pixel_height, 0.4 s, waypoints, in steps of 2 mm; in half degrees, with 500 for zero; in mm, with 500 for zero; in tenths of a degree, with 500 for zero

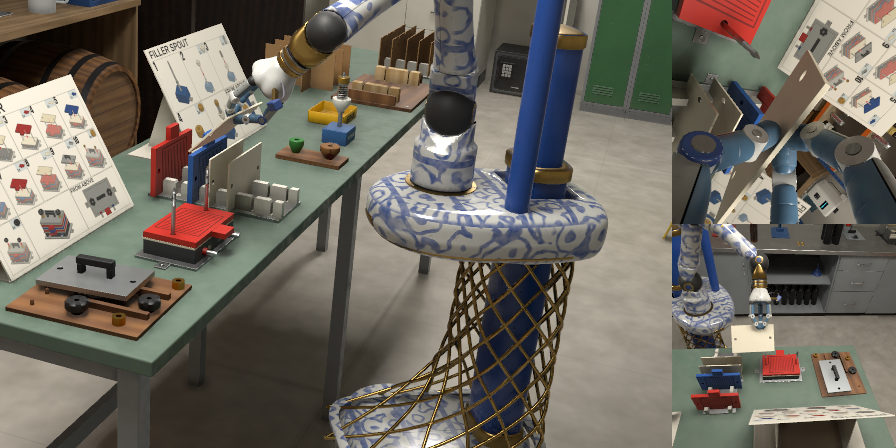R -151 529 1817, -65 73 22, -69 -69 23, 0, tips 0 -11 146, 5 4 145, -6 4 146. Base. Camera 1635, 3 38 93, 100 -8 0

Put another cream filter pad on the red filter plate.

R217146531517500549504t500514492i483489487m518490487
